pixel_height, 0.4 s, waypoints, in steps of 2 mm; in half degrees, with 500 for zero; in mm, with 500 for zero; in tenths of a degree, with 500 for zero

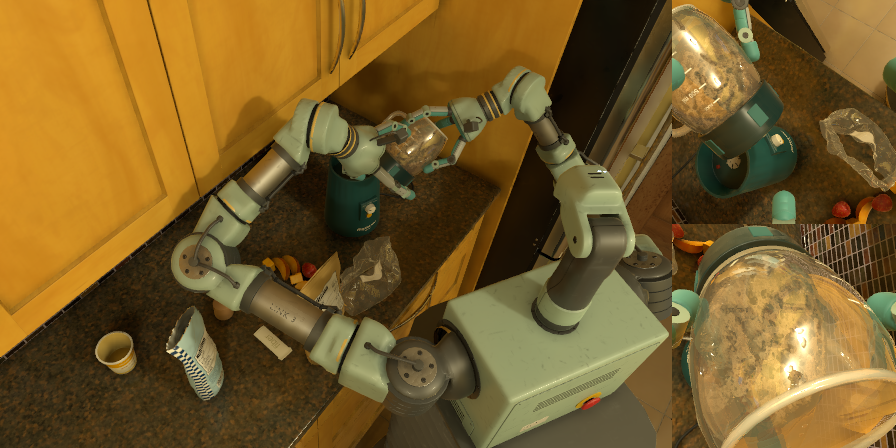R 184 849 902, -86 49 -16, -38 -39 84, 104, tips 0 -61 147, 51 31 147, -52 28 146. L 113 788 769, 60 73 33, 42 6 -90, 126, tips 0 71 147, 62 -36 146, -61 -36 147. Base. Camera 2105, 1 78 62, 100 -1 0

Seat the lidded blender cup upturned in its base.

R406132631531489468485t500534495i460476491m542478490 L377177654515508505501t500500500i501499500m500500499 B500500500
